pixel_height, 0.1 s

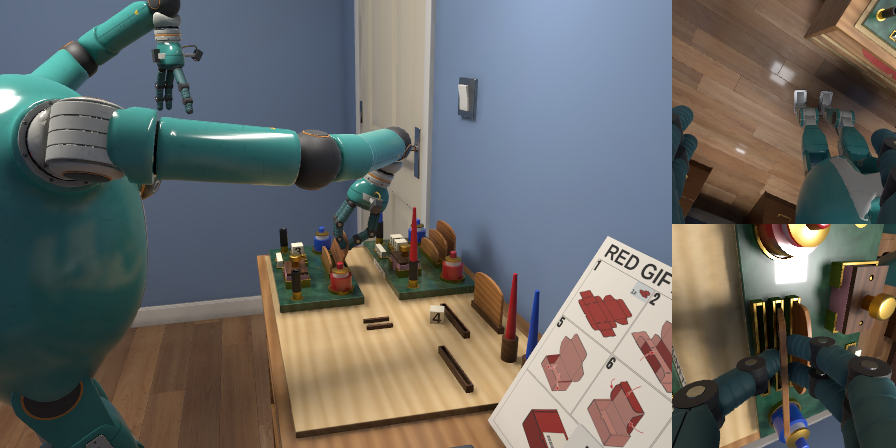R 13 403 1123, -43 90 2, -89 -41 -21, 0, tips 0 -9 145, 12 8 146, -12 8 147. L -392 124 1352, 0 100 -1, 62 -1 -78, 126, tips 0 75 145, 12 -74 147, -12 -74 147. Base. Camera 507, -1 31 95, 100 3 0

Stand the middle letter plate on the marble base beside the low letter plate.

R346241102500500500501t500511495i500492497m500491496 L175105383 B500500500
